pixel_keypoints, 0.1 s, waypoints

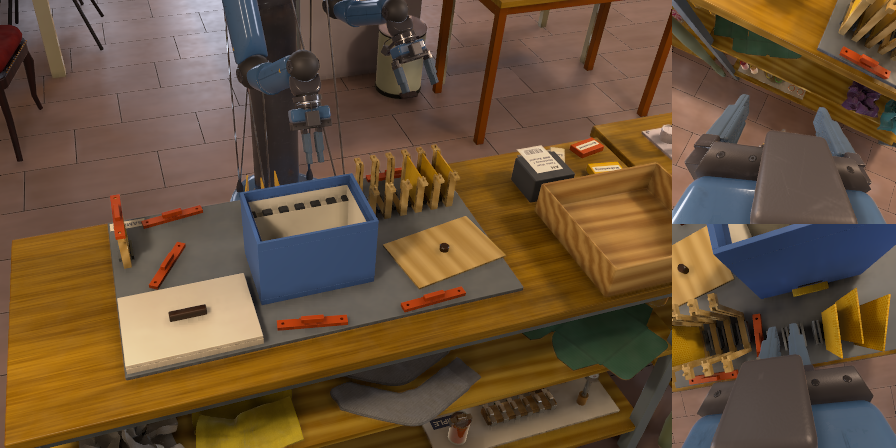R -51 -161 1768, 12 98 16, -97 15 -20, 17. L 244 -407 2112, 33 94 9, -85 33 -42, 94. Base. Camera 1200, 2 -76 -65

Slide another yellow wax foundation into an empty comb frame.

R451330496464402495450405495 L569231499566298500597284500 B500500500
